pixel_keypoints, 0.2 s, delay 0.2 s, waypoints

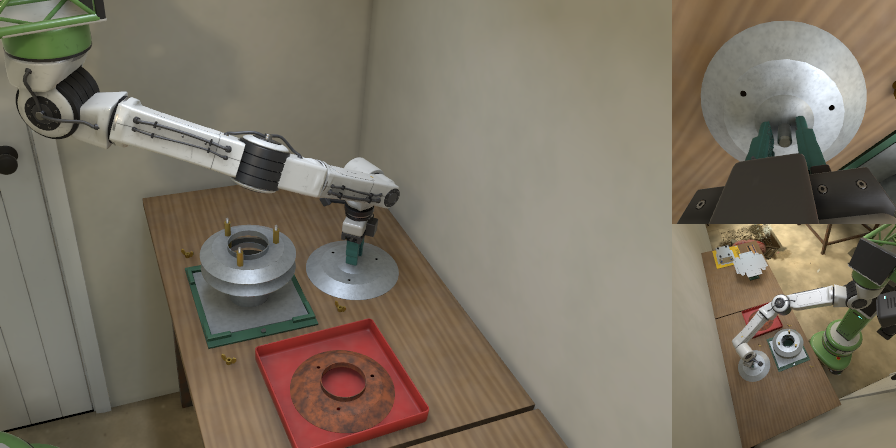R 45 76 1629, -6 81 58, -32 53 -78, 30. Base. Camera 1044, 6 -81 -58

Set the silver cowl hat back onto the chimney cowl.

R521485500518541493516549507 B500500500
